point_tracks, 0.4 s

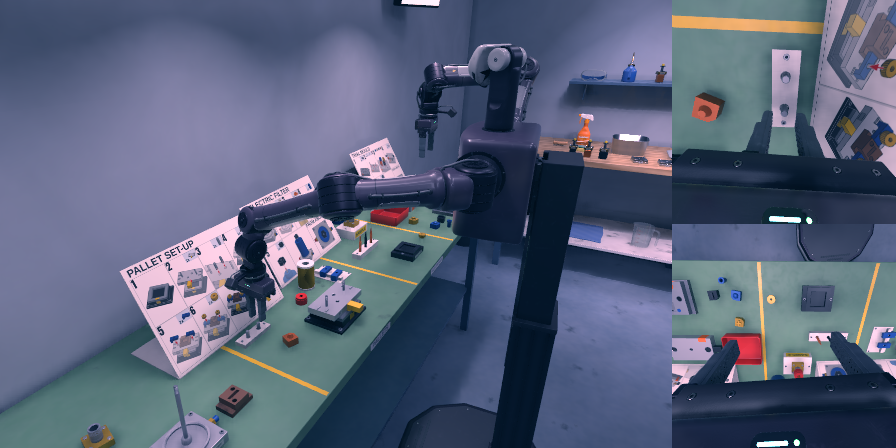R 337 -274 1614, 2 92 39, -43 36 -83, 110. L -221 254 1214, 1 92 39, -83 -21 52, 27. Base. Camera 766, -2 -92 -39
0: (427.5, 117.0, 1.567)
1: (429.7, 145.9, 1.668)
2: (420.7, 153.5, 1.560)
10: (252.8, 276.2, 1.167)
11: (250.2, 310.8, 1.226)
12: (262.5, 316.1, 1.202)
base: (0.000, 0.000, 0.000)

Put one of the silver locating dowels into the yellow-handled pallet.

0: (427.5, 116.9, 1.567)
1: (429.7, 145.9, 1.667)
2: (420.7, 153.5, 1.560)
10: (253.6, 285.4, 1.179)
11: (251.0, 319.2, 1.238)
12: (263.2, 324.7, 1.214)
